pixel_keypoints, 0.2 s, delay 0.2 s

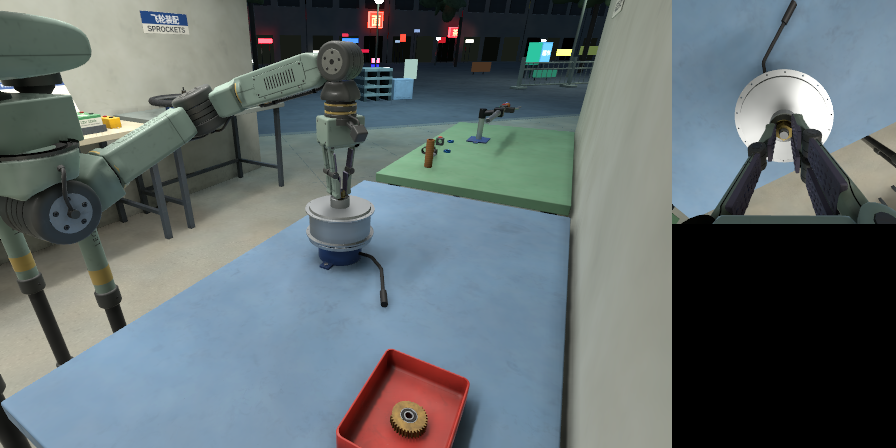R 9 -80 787, 0 90 43, -88 20 -42, 18. Base. Camera 1234, 0 -90 -43

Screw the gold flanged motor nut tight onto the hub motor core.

R503358501508444485499442515
